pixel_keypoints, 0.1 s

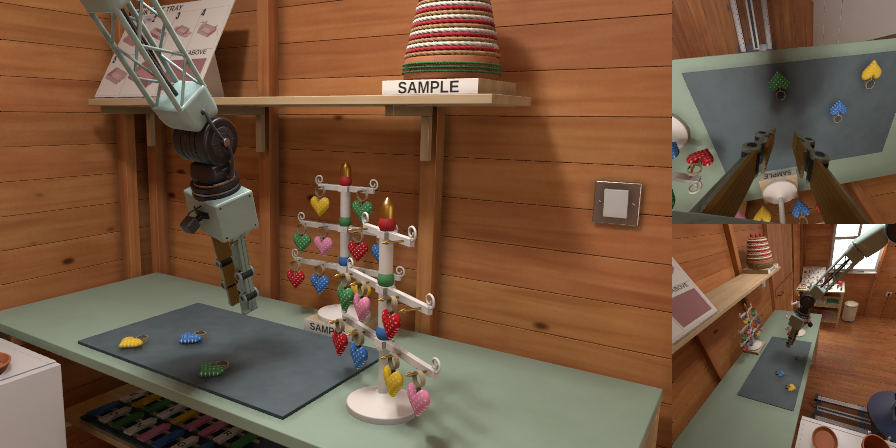R -191 147 1237, 11 88 47, -66 -29 70, 35. Base. Camera 510, 1 -98 -17

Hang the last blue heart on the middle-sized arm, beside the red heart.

R391528541403614532387600529 B500500500
